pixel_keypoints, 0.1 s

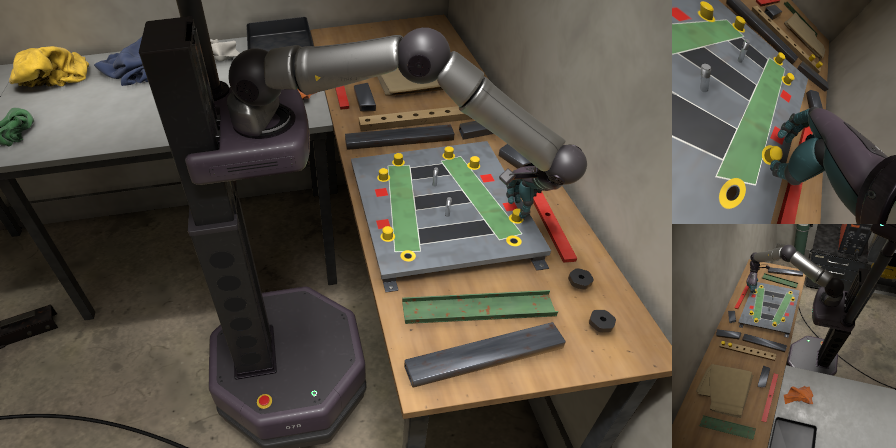R 431 -43 1282, 6 72 69, -11 -69 72, 37, tips 15 21 124, 24 73 125, 6 73 125, -10 40 66, -21 40 58. Base. Camera 1804, -6 -72 -70

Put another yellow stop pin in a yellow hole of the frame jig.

R684383519680456516671431519t500499500i500500500m500500500r500500500l500500501
